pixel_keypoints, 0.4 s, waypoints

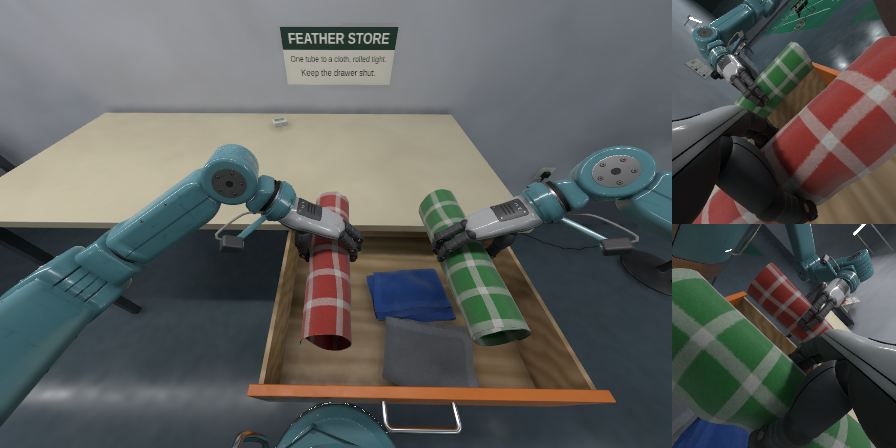R 239 62 432, -15 65 74, -99 -10 -11, 70, tips 15 0 124, 21 85 125, 4 85 126. L -12 61 432, 14 65 74, -99 8 11, 69, tips 15 -5 124, 21 -89 125, 4 -90 125. Base. Head 0 49. Camera 1268, 0 -66 -75

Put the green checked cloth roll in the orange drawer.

R666482499640548497604543501t500517501i500490499m500494499 L492498539483559529520555533t501484500i500509500m500506499 B500500500
